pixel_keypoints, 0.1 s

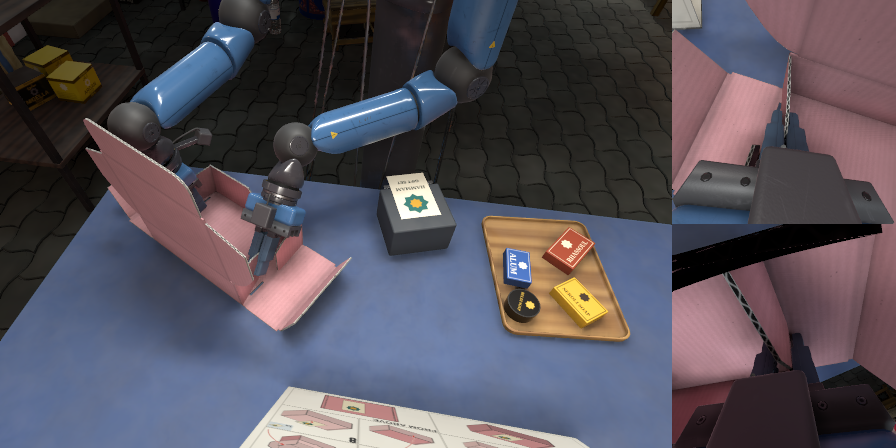R -293 -43 831, 12 50 86, -78 -49 39, 21. L -139 75 713, -32 94 13, -89 -34 30, 7. Base. Camera 638, 2 -63 -77

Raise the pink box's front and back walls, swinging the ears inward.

R330418505365478504351461507 L444479519419568519428574522 B500500500
